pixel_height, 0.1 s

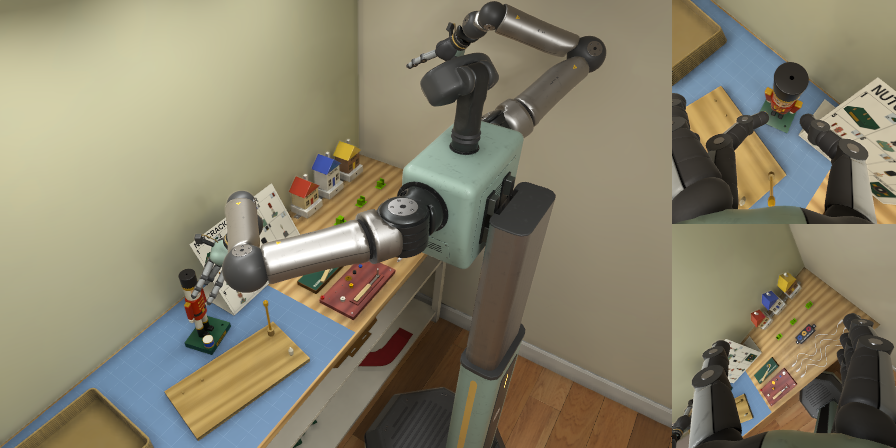R 283 736 1667, -44 77 47, 90 36 24, 126, tips 0 -75 145, 23 74 147, 0 74 147, -23 74 147. L -413 1070 1091, -63 77 6, 1 -7 100, 36, tips 0 28 145, 23 -102 129, 0 -25 147, -23 -102 129. Base. Camera 1366, -2 64 77, 100 4 0

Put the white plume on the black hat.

R430069630 L219282269497511506487t500497500i500499500m500502500r500499500 B500500500
